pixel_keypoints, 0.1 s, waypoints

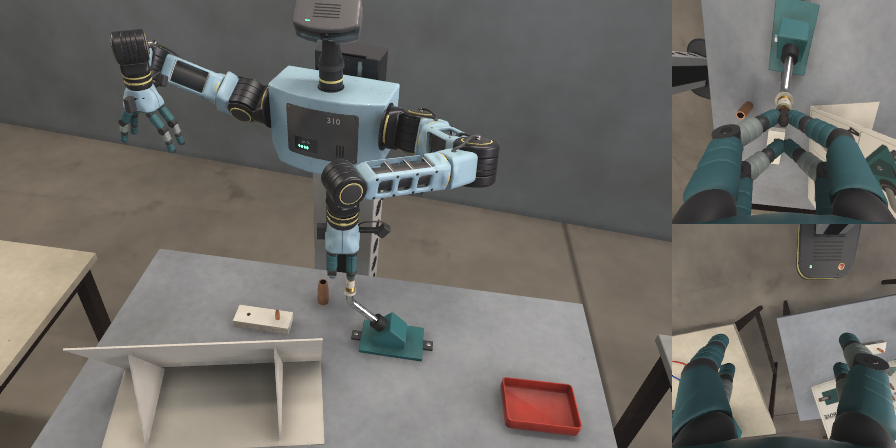R -434 -202 1259, -1 77 64, 94 23 -27, 112, tips 19 -66 131, 19 66 131, -19 66 131, -19 -66 131. L 11 97 1094, -1 77 64, -2 64 -77, 4, tips 18 9 130, 19 -10 131, -19 -5 130, -19 5 130. Base. Camera 972, 1 -77 -63

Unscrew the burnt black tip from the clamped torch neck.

R306300500294363500340379500t500500500i500500500m500500500r500500500 L510508489511579494505573486t500481489i500530482m500526481r500474481 B500500500
